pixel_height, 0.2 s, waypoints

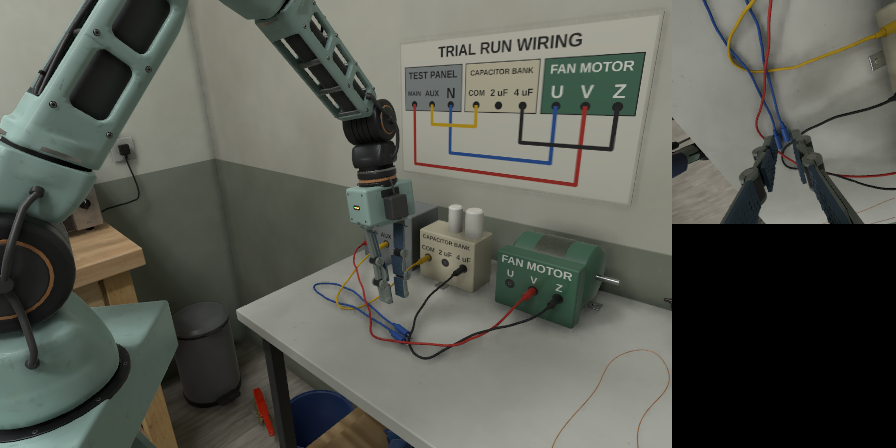R 70 366 649, 8 99 -14, 86 0 51, 22. Base. Camera 447, -3 35 94, 100 8 0

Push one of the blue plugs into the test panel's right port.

R392297061499500500501 B500500500
